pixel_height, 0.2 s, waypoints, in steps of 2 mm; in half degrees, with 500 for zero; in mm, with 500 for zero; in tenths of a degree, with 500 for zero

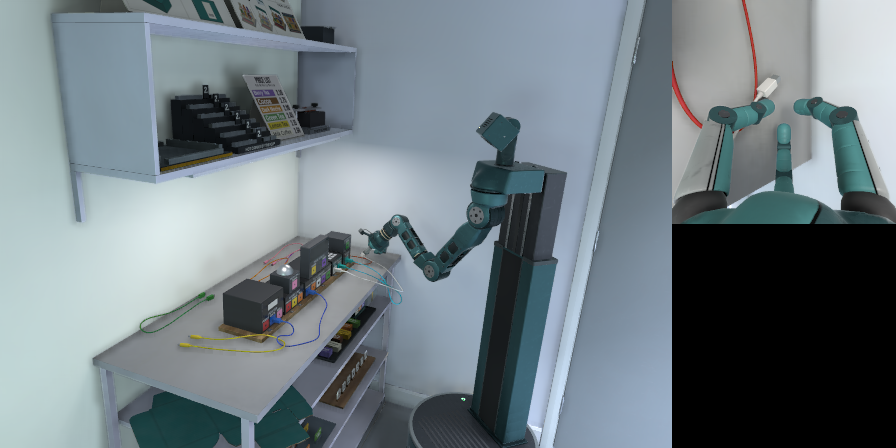R 195 782 2134, -22 64 73, 74 -38 56, 28, tips 0 -22 153, 19 11 152, -20 12 152. Base. Camera 1671, 1 30 95, 100 -4 0

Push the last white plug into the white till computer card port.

R370248444494508512499t500499500i500500500m502499500 B500500500
